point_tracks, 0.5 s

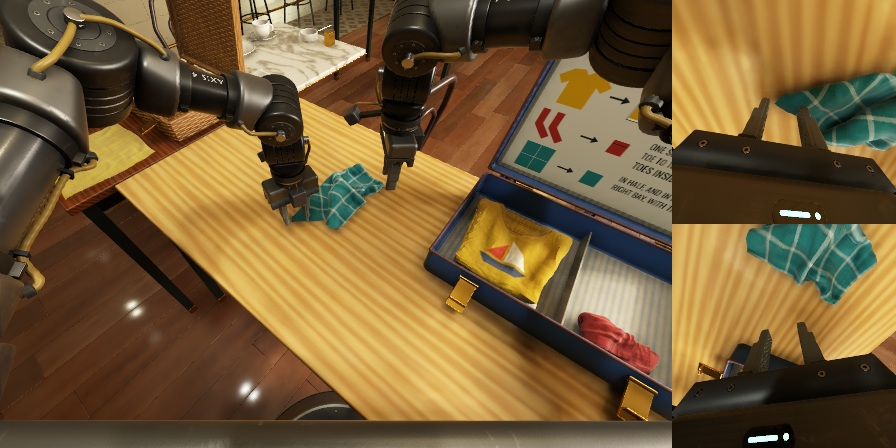R 113 -100 607, 0 61 79, -3 -79 61, 37. L -95 -20 688, 0 62 79, 87 -39 30, 40. Base. Head 0 52. Camera 555, 0 -61 -79
0: (398.1, 125.8, 0.512)
1: (390.5, 185.4, 0.590)
2: (386.6, 166.9, 0.624)
10: (288.6, 177.6, 0.594)
11: (306.4, 210.0, 0.698)
12: (283.7, 219.6, 0.679)
base: (0.000, 0.000, 0.000)
head: (0.001, 0.909)

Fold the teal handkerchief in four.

10: (289.1, 180.1, 0.600)
11: (306.6, 211.9, 0.703)
12: (284.1, 221.4, 0.685)
